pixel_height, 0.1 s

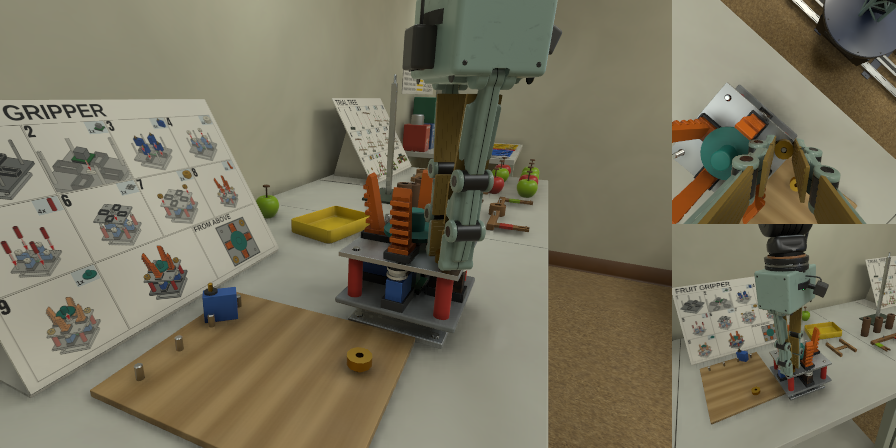R 124 147 397, 0 100 0, 12 0 -99, 26. Base. Camera 278, 1 31 95, 100 -2 0

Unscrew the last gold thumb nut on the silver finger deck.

R449240131500458500474 B500500500
